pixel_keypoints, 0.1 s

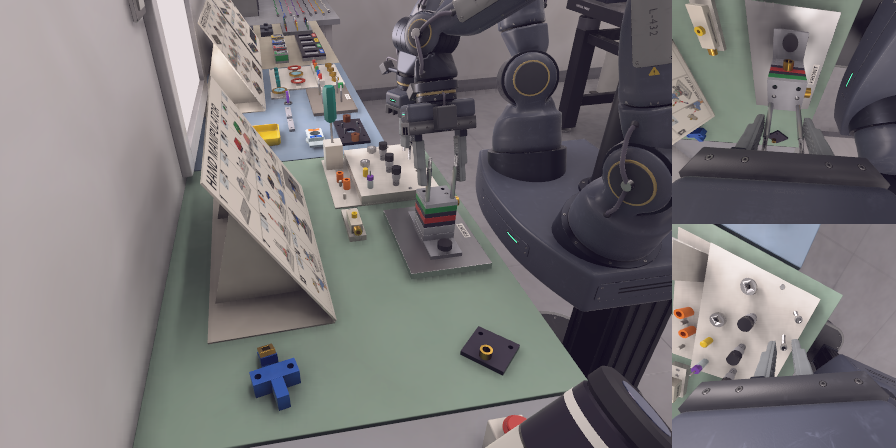R 167 -189 1108, 5 83 55, 78 -38 50, 21. L 175 -79 818, 11 97 20, 99 -13 11, 55. Base. Camera 1323, -4 -83 -56

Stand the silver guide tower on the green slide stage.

R575295499569375504576370495 L599318501628423501579433500 B500500500
